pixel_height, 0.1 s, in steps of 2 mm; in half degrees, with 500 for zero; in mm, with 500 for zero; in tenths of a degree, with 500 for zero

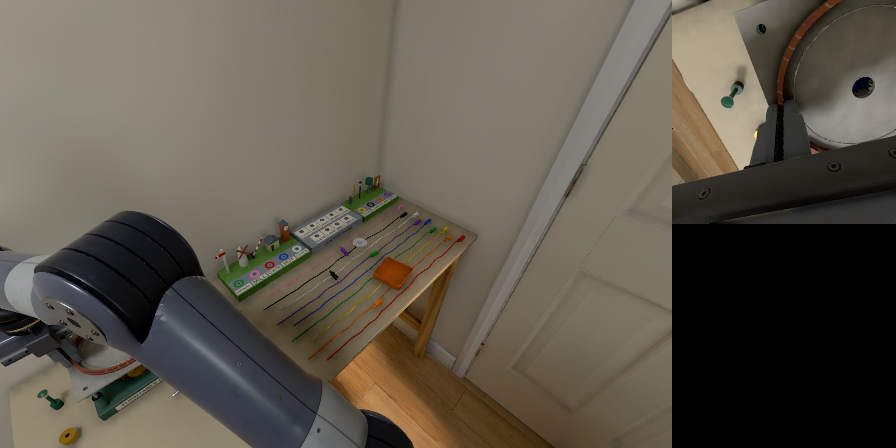R -490 538 283, -1 100 0, 72 1 69, 4. Base. Camera 1428, 0 62 79, 100 0 0

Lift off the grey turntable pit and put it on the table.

R069359448500500500496 B500500500
